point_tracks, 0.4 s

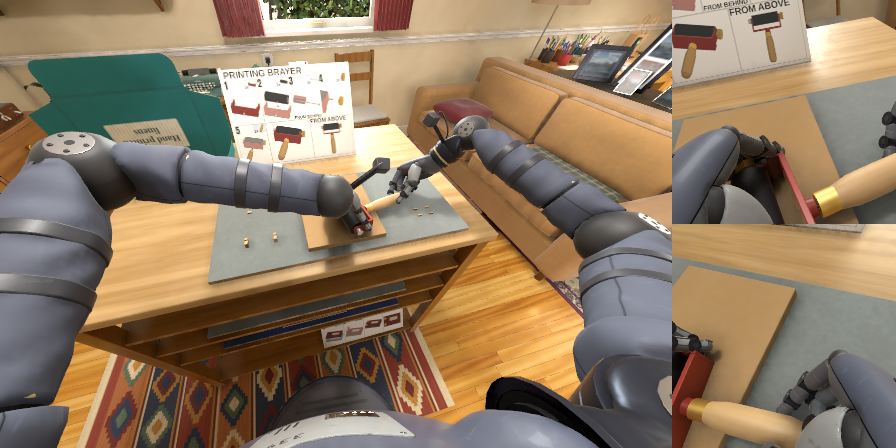R 163 -73 615, -46 88 14, -37 -33 87, 11, tips 16 29 124, 15 66 125, 6 44 67, -10 41 59, -21 40 54. L 52 -40 588, 44 45 78, 37 70 -61, 96, tips 17 23 118, 23 -106 124, 6 -99 127, -11 -110 120, -27 -102 104. Head -8 49. Camera 464, 0 -67 -75
0: (416.5, 156.3, 0.599)
1: (397.8, 197.7, 0.602)
2: (390.9, 195.1, 0.629)
3: (0.016, 0.029, 0.124)
4: (0.015, 0.066, 0.125)
5: (0.006, 0.044, 0.067)
6: (-0.010, 0.041, 0.059)
7: (-0.021, 0.040, 0.054)
10: (334.6, 180.7, 0.494)
11: (364.7, 223.4, 0.553)
12: (345.7, 194.2, 0.623)
13: (0.017, 0.023, 0.118)
14: (0.023, -0.106, 0.124)
15: (0.006, -0.099, 0.127)
16: (-0.011, -0.110, 0.120)
17: (-0.027, -0.102, 0.104)
head: (-0.144, 0.850)

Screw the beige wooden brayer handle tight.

0: (409.2, 156.9, 0.627)
1: (396.6, 195.6, 0.606)
2: (392.7, 196.4, 0.625)
3: (0.016, 0.030, 0.124)
4: (0.016, 0.065, 0.125)
6: (-0.010, 0.041, 0.058)
7: (-0.022, 0.040, 0.053)
10: (334.3, 182.5, 0.499)
11: (364.3, 224.6, 0.557)
12: (345.4, 196.1, 0.628)
13: (0.013, 0.003, 0.123)
14: (0.020, -0.079, 0.129)
15: (0.004, -0.097, 0.127)
16: (-0.011, -0.099, 0.123)
17: (-0.024, -0.103, 0.103)
